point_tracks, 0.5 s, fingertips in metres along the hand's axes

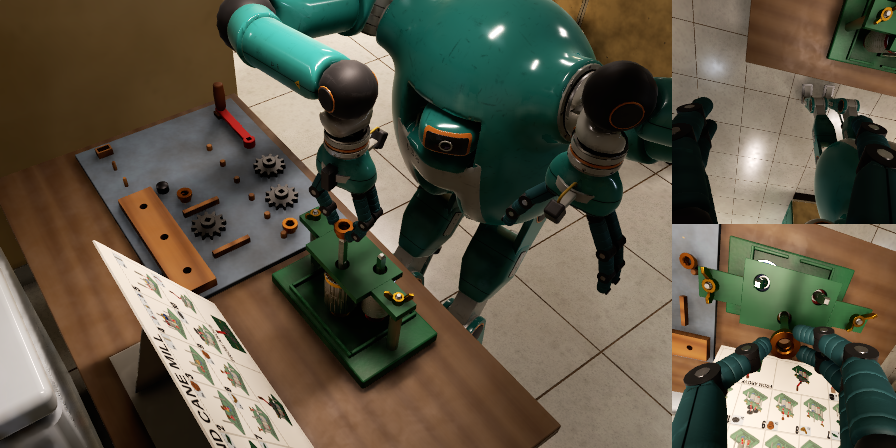R 12 -2 952, -1 69 73, 79 45 -41, 20, tips 0 -20 145, 12 16 146, -12 19 146. L 289 29 838, -2 69 73, -70 -53 48, 126, tips 0 75 145, 12 -74 147, -12 -74 147. Base. Camera 928, 2 -69 -73
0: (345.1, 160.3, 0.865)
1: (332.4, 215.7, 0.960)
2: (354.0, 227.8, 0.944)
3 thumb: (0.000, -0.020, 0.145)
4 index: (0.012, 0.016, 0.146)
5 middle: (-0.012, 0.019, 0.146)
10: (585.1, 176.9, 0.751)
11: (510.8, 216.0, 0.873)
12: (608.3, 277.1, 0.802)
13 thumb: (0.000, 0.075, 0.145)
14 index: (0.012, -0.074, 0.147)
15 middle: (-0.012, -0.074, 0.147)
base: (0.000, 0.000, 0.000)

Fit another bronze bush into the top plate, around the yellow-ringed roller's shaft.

0: (344.7, 167.5, 0.873)
1: (336.2, 223.7, 0.966)
2: (349.5, 231.3, 0.956)
3 thumb: (0.000, -0.010, 0.141)
4 index: (0.012, 0.009, 0.144)
5 middle: (-0.012, 0.010, 0.144)
